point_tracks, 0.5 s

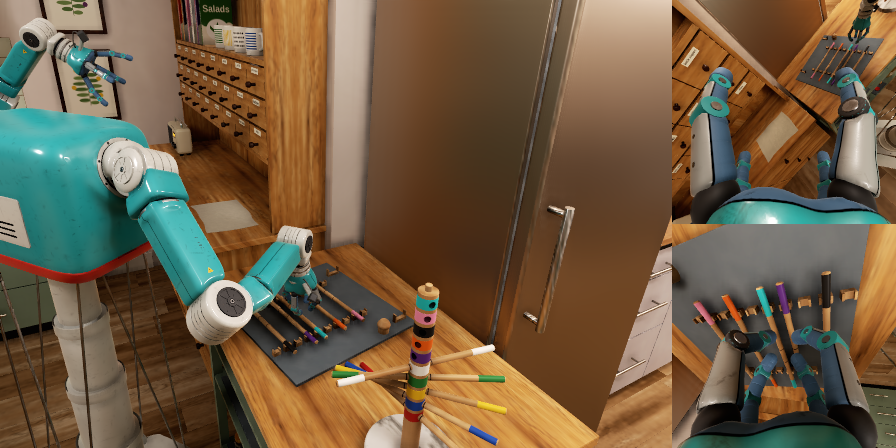R -86 212 1198, 4 80 60, -94 -17 30, 27, tips 0 -20 123, 20 0 123, 0 20 123, -20 0 123. L -622 -407 1301, 82 47 33, 22 27 -94, 126, tips 0 73 123, 73 0 123, 0 -73 123, -73 0 123. Base. Camera 1628, 2 -91 -41
0: (297.7, 270.3, 1.127)
1: (310.3, 306.3, 1.191)
2: (293.6, 302.2, 1.205)
3: (0.000, -0.020, 0.123)
4: (0.020, 0.000, 0.123)
5: (0.000, 0.020, 0.123)
6: (-0.020, 0.000, 0.123)
10: (72.9, 54.3, 1.262)
11: (109.3, 78.7, 1.232)
12: (121.0, 80.0, 1.369)
13: (0.000, 0.073, 0.123)
14: (0.073, 0.000, 0.123)
15: (0.000, -0.073, 0.123)
16: (-0.073, 0.000, 0.123)
base: (0.000, 0.000, 0.000)

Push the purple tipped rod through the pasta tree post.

0: (301.8, 281.2, 1.195)
1: (303.9, 314.4, 1.265)
2: (287.2, 310.3, 1.265)
5: (0.000, 0.020, 0.124)
6: (-0.020, 0.000, 0.124)
10: (73.0, 54.3, 1.262)
11: (109.4, 78.8, 1.233)
12: (121.2, 80.0, 1.370)
